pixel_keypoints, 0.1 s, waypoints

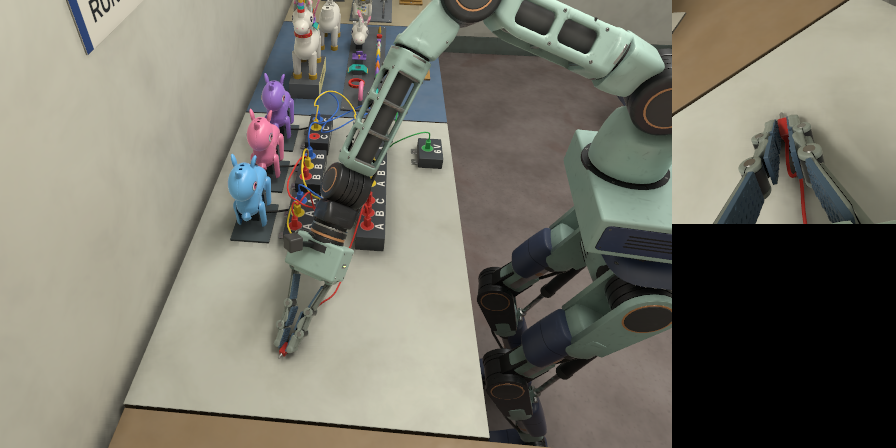R -82 197 837, -35 93 5, -87 -35 34, 11. Base. Camera 749, 1 -72 -70

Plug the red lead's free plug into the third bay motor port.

R477541481458643483448635479 B500500500
